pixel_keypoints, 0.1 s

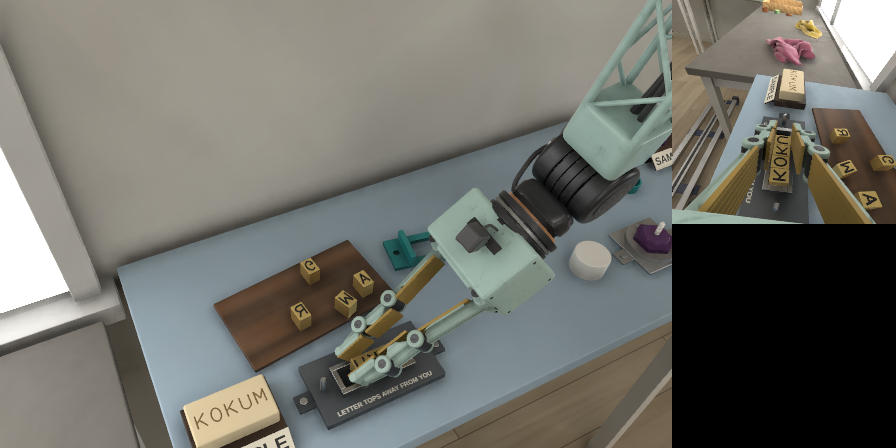R 34 165 755, -73 66 20, -44 -67 60, 25. Camera 717, 3 -68 -73

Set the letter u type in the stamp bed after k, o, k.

R598605500537728493514668506
